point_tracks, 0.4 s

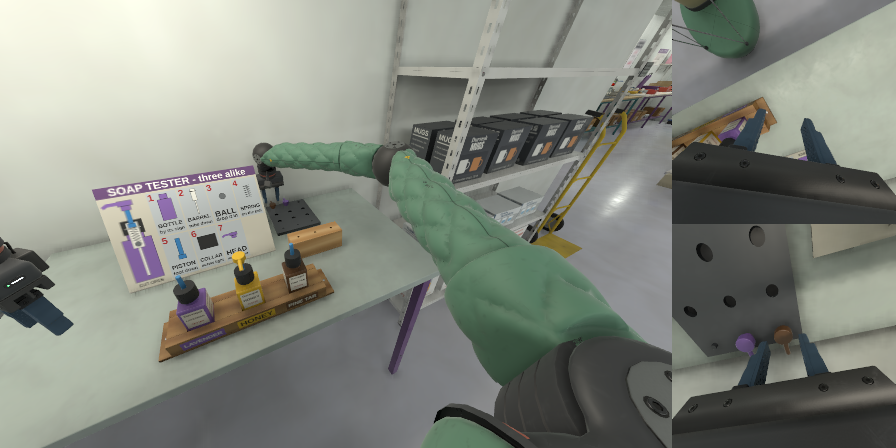R -284 -110 985, -8 72 69, -90 25 -36, 41. L -454 152 349, 0 82 57, -98 -12 17, 51. Base. Camera 541, 1 -82 -58
0: (267.0, 174.3, 0.902)
1: (277.4, 196.5, 0.996)
2: (263.5, 199.4, 0.974)
10: (-27.8, 266.1, 0.280)
11: (26.8, 316.3, 0.355)
12: (61.2, 325.0, 0.344)
base: (0.000, 0.000, 0.000)

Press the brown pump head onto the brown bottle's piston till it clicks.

0: (268.0, 179.7, 0.915)
1: (278.2, 201.1, 1.010)
2: (264.5, 204.1, 0.988)
10: (-27.7, 266.1, 0.280)
11: (26.8, 316.3, 0.355)
12: (61.3, 325.0, 0.344)
